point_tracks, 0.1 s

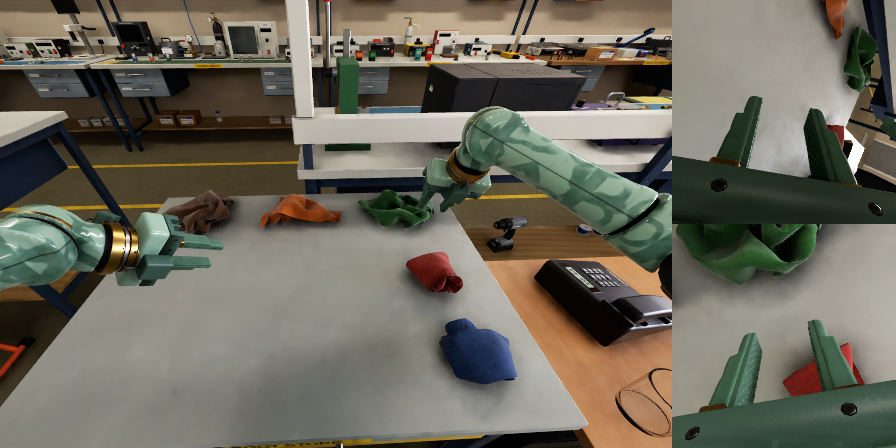R 221 -45 582, -10 44 89, 99 16 3, 40. L -232 54 467, 53 15 83, 62 -73 -27, 36. Base. Head -3 40. Camera 1289, 0 -76 -65
0: (460.8, 170.2, 0.475)
1: (419.5, 201.1, 0.581)
2: (445.3, 205.5, 0.583)
10: (128.8, 248.4, 0.367)
11: (215.7, 241.5, 0.460)
12: (200.5, 263.2, 0.475)
base: (0.000, 0.000, 0.000)
head: (-0.050, 0.700)

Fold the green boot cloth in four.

0: (459.2, 176.6, 0.481)
1: (418.5, 205.7, 0.587)
2: (444.0, 210.0, 0.589)
10: (132.2, 255.3, 0.373)
11: (217.2, 246.7, 0.466)
12: (202.3, 267.9, 0.481)
base: (0.000, 0.000, 0.001)
